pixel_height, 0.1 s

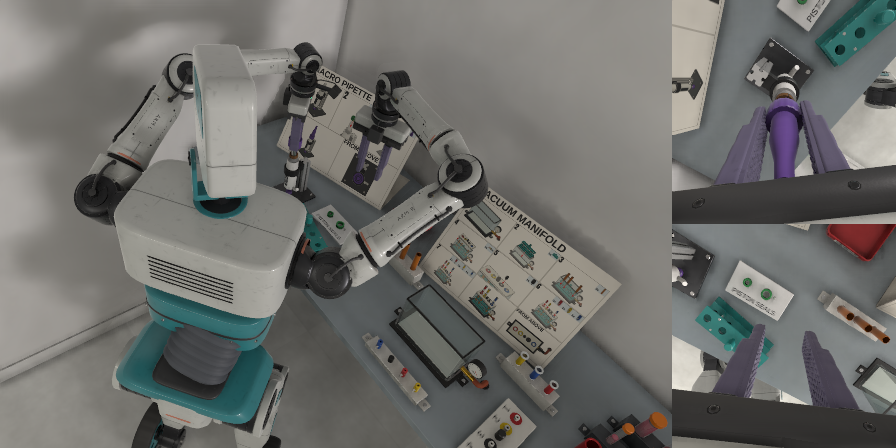R 233 892 1004, 0 100 0, 88 0 -48, 42. L 40 937 1138, 0 100 1, -14 1 -99, 37. Base. Camera 1154, 12 74 67, 99 -16 0

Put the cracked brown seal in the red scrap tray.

R352162257500493500500 L289129244500500500464 B500500500
